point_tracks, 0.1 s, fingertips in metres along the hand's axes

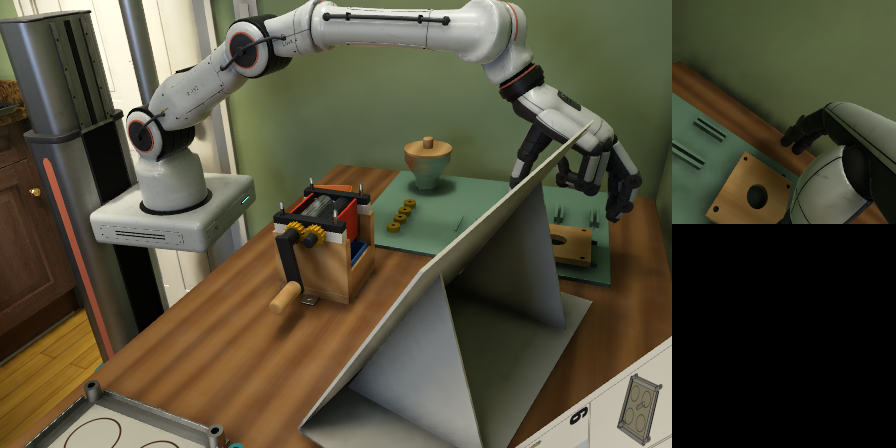R 364 -37 821, 5 89 46, 91 15 -39, 126, tips 21 -7 176, 34 140 178, 9 140 178, -14 57 94, -30 55 84. Base. Camera 463, -6 -89 -46
0: (574.1, 126.9, 0.766)
1: (514.4, 194.1, 0.849)
2: (612.9, 205.9, 0.793)
3 thumb: (0.021, -0.007, 0.176)
4 index: (0.034, 0.140, 0.178)
5 middle: (0.009, 0.140, 0.178)
6 ring: (-0.014, 0.057, 0.094)
7 little: (-0.030, 0.055, 0.084)
base: (0.000, 0.000, 0.000)

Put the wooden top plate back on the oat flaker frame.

0: (571.2, 142.2, 0.777)
1: (513.2, 207.4, 0.860)
2: (610.2, 219.3, 0.803)
